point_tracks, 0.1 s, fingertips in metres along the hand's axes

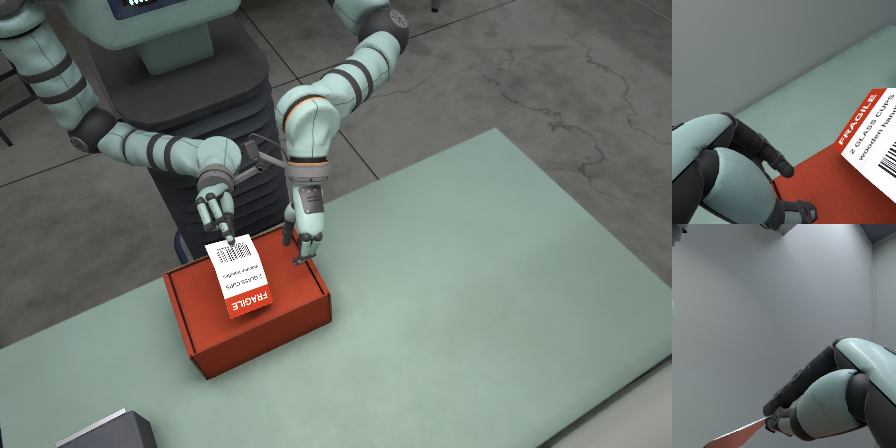R -162 23 723, 40 88 -26, -32 -13 -94, 0, tips 8 35 104, 15 40 105, 5 37 59. L -68 40 736, -34 64 69, -44 -76 48, 15, tips 13 -20 105, 13 -58 105, 6 -37 62. Base. Camera 800, -2 -58 -82
0: (202.1, 171.3, 0.754)
1: (231.8, 239.0, 0.732)
2: (224.8, 237.7, 0.713)
3 thumb: (0.008, 0.035, 0.104)
4 index: (0.015, 0.040, 0.105)
5 middle: (0.005, 0.037, 0.059)
10: (315.7, 196.4, 0.653)
11: (286.9, 240.1, 0.745)
12: (295.9, 257.7, 0.728)
13 thumb: (0.013, -0.020, 0.105)
14 index: (0.013, -0.058, 0.105)
15 middle: (0.006, -0.037, 0.062)
base: (0.000, 0.000, 0.000)

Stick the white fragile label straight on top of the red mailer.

0: (204.4, 172.0, 0.758)
1: (234.0, 239.0, 0.734)
2: (224.5, 239.1, 0.717)
3 thumb: (0.012, 0.040, 0.103)
4 index: (0.015, 0.036, 0.104)
10: (315.6, 196.5, 0.653)
11: (286.9, 240.3, 0.744)
12: (295.8, 257.7, 0.728)
13 thumb: (0.012, -0.021, 0.104)
